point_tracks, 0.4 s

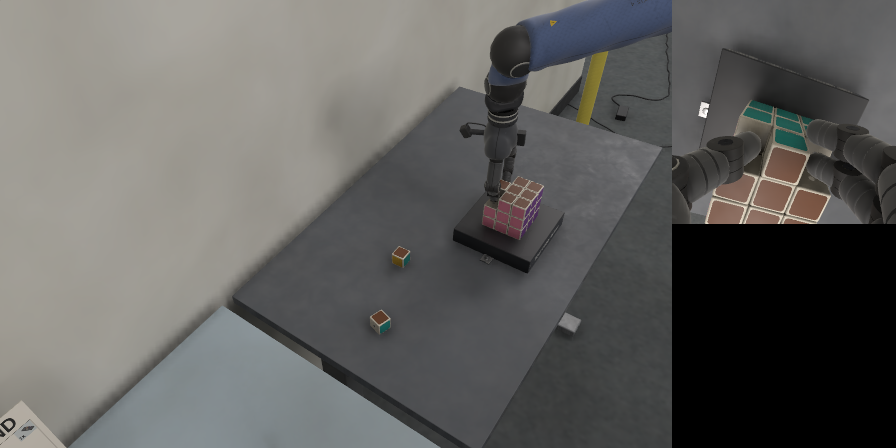R 366 -89 1313, 13 71 70, 38 -68 62, 37, tips 0 -30 177, 15 27 177, -15 30 179. Base. Camera 1013, -8 -71 -70
0: (499.5, 141.1, 1.229)
1: (493.6, 191.8, 1.295)
2: (498.6, 175.7, 1.330)
3: (0.000, -0.030, 0.177)
4: (0.015, 0.027, 0.177)
5: (-0.015, 0.030, 0.179)
base: (0.000, 0.000, 0.000)

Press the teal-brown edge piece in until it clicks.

0: (499.7, 137.6, 1.223)
1: (493.7, 188.9, 1.288)
2: (498.8, 172.6, 1.324)
3: (0.000, -0.031, 0.177)
4: (0.015, 0.029, 0.178)
5: (-0.015, 0.029, 0.178)
